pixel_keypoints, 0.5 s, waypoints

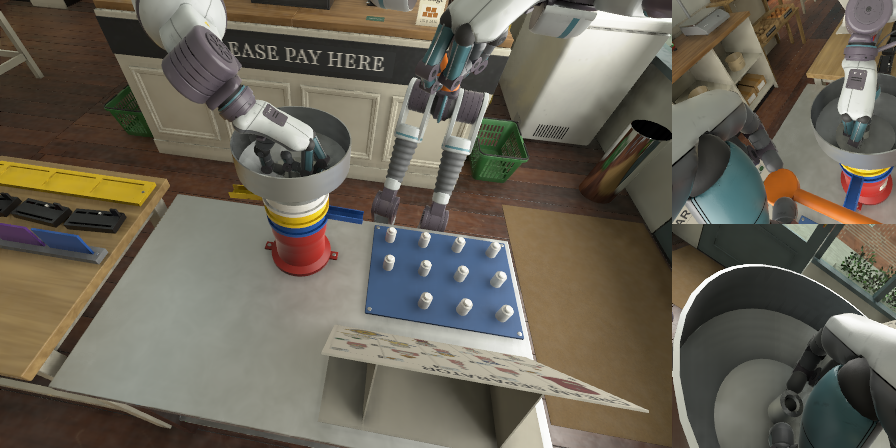R -85 -96 663, 1 65 76, 98 13 -12, 19, tips 25 31 134, 25 87 135, 8 54 83. L 160 -199 470, -11 48 87, 79 -48 37, 16, tips 25 -32 133, 26 -82 135, 9 -56 79. Camera 712, 3 -64 -77

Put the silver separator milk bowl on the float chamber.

R449331464445412470468415469t499498500i500500500m500500509 L645153509608288495599294506t501490496i502512494m500500500
